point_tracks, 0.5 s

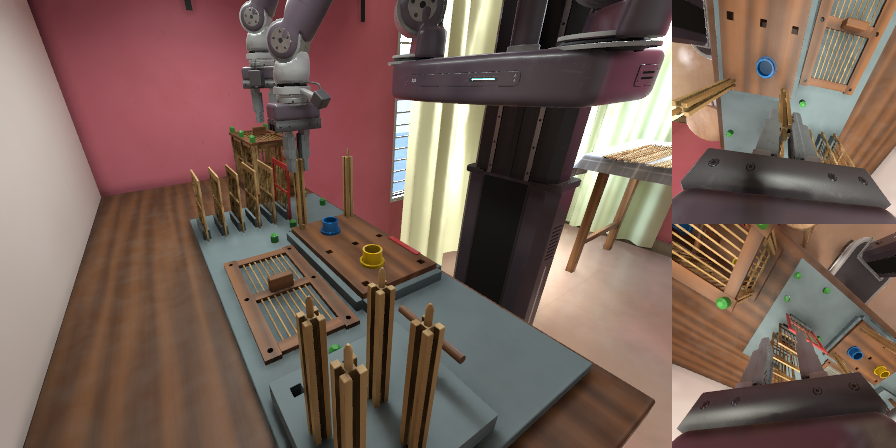R -183 -286 828, 3 90 43, 97 8 -23, 34. L -80 -124 647, 2 90 43, -86 23 -45, 17. Base. Camera 1137, -3 -90 -43
0: (261.1, 66.8, 0.777)
1: (257.7, 116.8, 0.834)
2: (276.2, 116.8, 0.822)
10: (292.2, 102.9, 0.595)
11: (288.5, 165.3, 0.638)
12: (304.8, 162.7, 0.655)
base: (0.000, 0.000, 0.000)

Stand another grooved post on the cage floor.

0: (261.0, 66.9, 0.777)
1: (257.6, 116.8, 0.834)
2: (276.1, 116.8, 0.821)
10: (293.1, 110.5, 0.601)
11: (292.9, 171.1, 0.648)
12: (301.5, 169.6, 0.657)
